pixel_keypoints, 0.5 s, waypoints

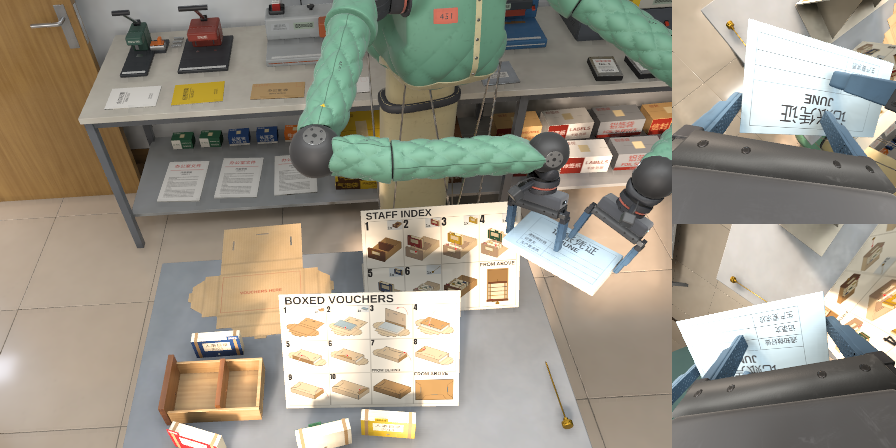R 458 29 1393, 1 88 47, -71 -33 62, 110. L 584 59 1351, -34 74 58, -66 -63 42, 110. Base. Camera 1372, -5 -70 -72

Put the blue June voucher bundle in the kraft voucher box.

R704446498723531497672503498 L788477501731508501778565502 B499495500
